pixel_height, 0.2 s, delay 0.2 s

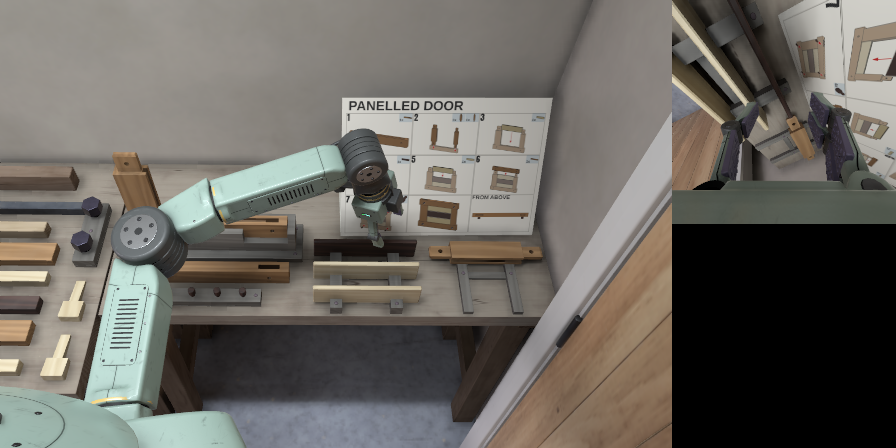R 116 950 700, 23 96 17, 37 -25 90, 64. Base. Camera 1078, 2 81 59, 100 -2 0

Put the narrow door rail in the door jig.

R436229105480480478500 B500500500
